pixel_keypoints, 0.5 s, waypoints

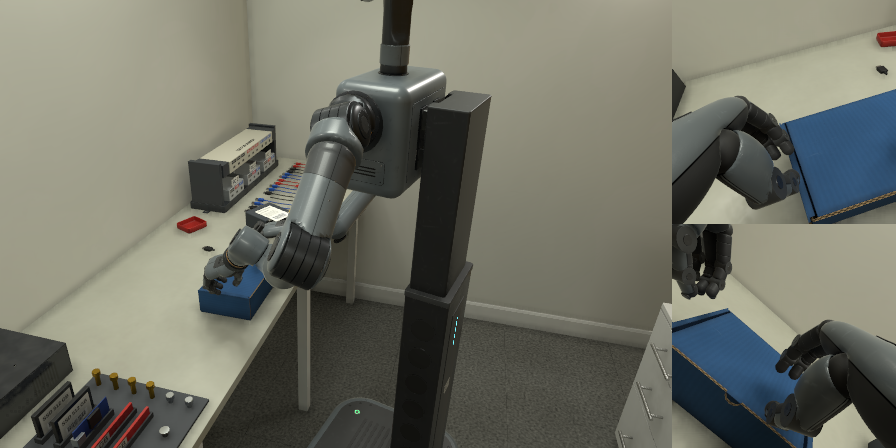R -205 96 1482, -35 82 45, -93 -36 -7, 37, tips 17 24 123, 26 75 124, 6 79 124, -15 79 121. L -281 153 1349, 11 64 76, 98 4 -18, 20, tips 18 -32 121, 25 -66 123, 6 -71 124, -15 -70 121. Base. Camera 865, 2 -90 -45

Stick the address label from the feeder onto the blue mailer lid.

R448488518445543520424527521t500490501i500505500m500500500r500500500 L379541501399585498387582499t499500501i500503501m500504500r500504500 B500500500
